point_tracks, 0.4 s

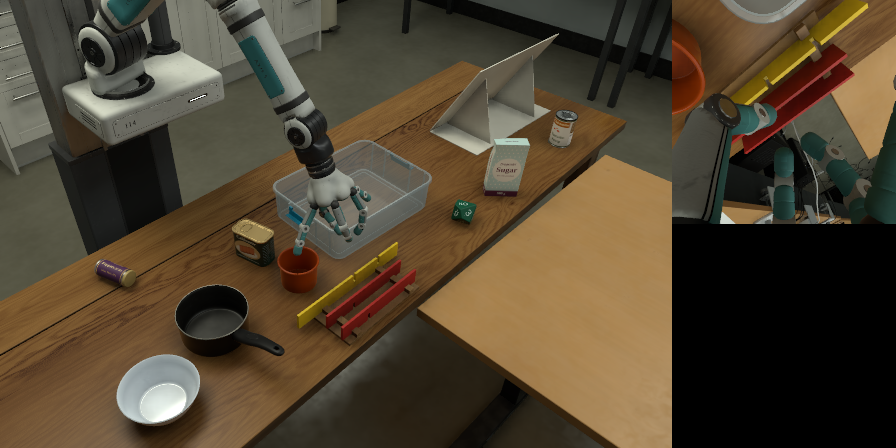R 23 16 1311, 33 83 44, 64 14 -76, 31, tips 0 -24 147, 112 -36 129, 14 19 147, -14 19 147, -112 -36 129. Base. Camera 1011, 1 -77 -64
0: (326.8, 183.2, 1.258)
1: (337.9, 228.4, 1.330)
2: (353.0, 231.9, 1.292)
3: (0.000, -0.024, 0.147)
4: (0.112, -0.036, 0.129)
5: (0.014, 0.019, 0.147)
6: (-0.014, 0.019, 0.147)
7: (-0.112, -0.036, 0.129)
base: (0.000, 0.000, 0.000)

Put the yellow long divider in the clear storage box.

0: (326.9, 183.0, 1.259)
1: (337.9, 228.3, 1.331)
2: (353.1, 231.7, 1.292)
3: (0.000, -0.024, 0.146)
base: (0.014, -0.028, 0.016)
